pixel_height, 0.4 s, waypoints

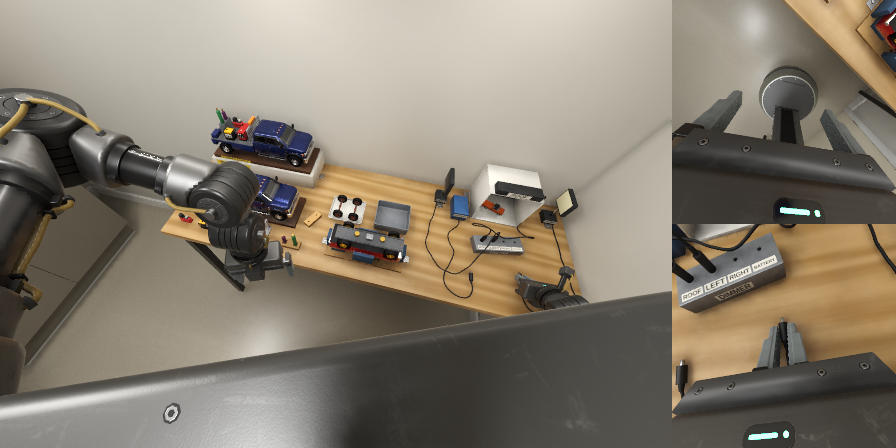R 613 796 291, 15 72 68, 98 0 -22, 12. L -170 586 225, 0 100 0, 99 0 14, 110. Base. Camera 812, 0 85 53, 100 0 0

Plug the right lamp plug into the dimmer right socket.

R522277019500500500488 L266273226 B500500500
